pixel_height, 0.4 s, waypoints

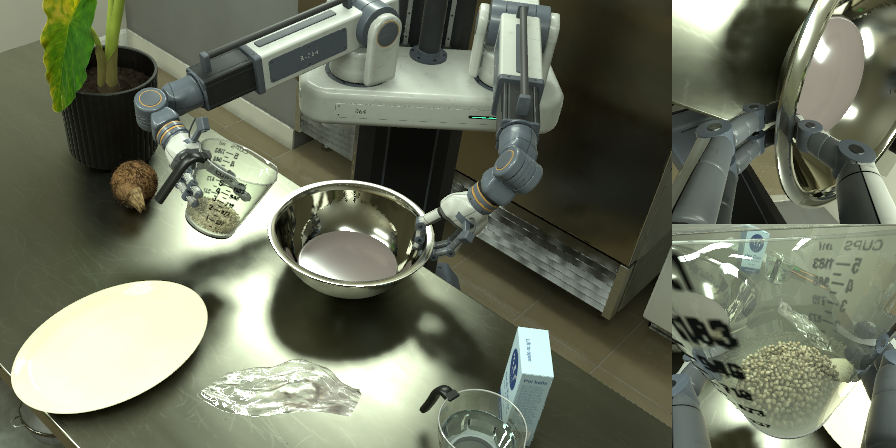R -142 977 1276, 62 24 -75, -63 -43 -65, 110, tips 0 -62 147, 12 68 148, -12 62 148. L 242 1061 1261, -57 82 8, -81 -57 12, 0, tips 0 8 145, 12 -6 146, -12 -6 146. Camera 1144, 5 63 78, 100 -7 0

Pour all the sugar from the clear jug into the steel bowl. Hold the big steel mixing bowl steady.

R245184205490470516485t500529501i500480504m500479502 L422245083500500500500t500475485i500518490m500517491
